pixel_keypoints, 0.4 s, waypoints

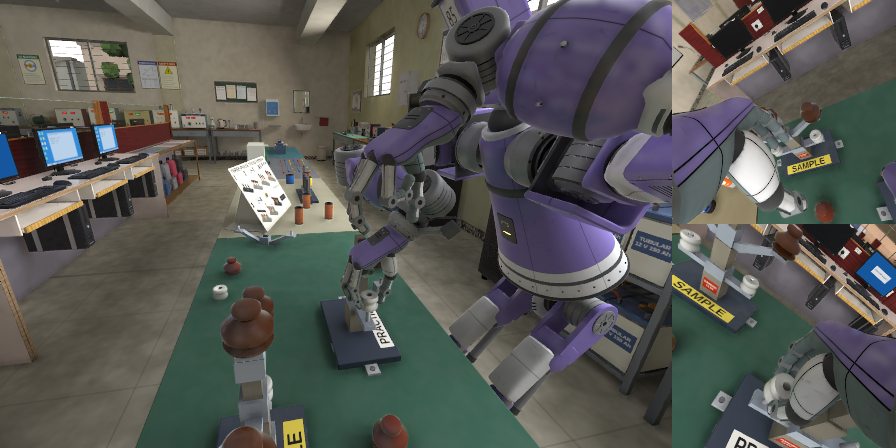R 62 140 576, -3 94 34, -98 4 -21, 27, tips 15 25 124, 24 67 125, 6 68 125, -10 42 56. L 67 -9 396, -2 94 34, 89 -14 44, 66, tips 15 -6 124, 24 -87 125, 6 -88 125, -10 -40 66. Base. Camera 456, 2 -94 -34

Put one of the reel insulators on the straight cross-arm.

R536537515538621509523624515t501518495i499492498m499490497r500500501 L558342501576482500522494501t500500500i500501500m500500500r500500501 B500500500
